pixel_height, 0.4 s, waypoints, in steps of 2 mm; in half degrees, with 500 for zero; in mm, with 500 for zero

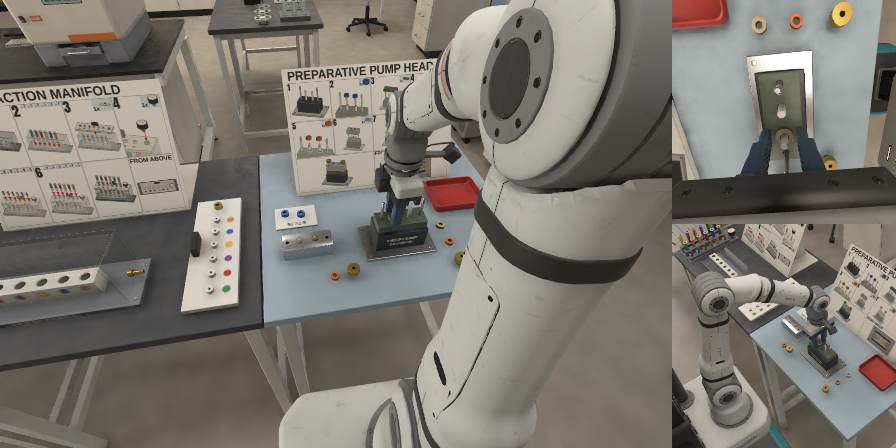R 121 481 468, 1 100 0, 17 0 -98, 29. Camera 1423, 0 74 67, 100 0 0

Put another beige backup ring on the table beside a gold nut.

R393211474500500500487
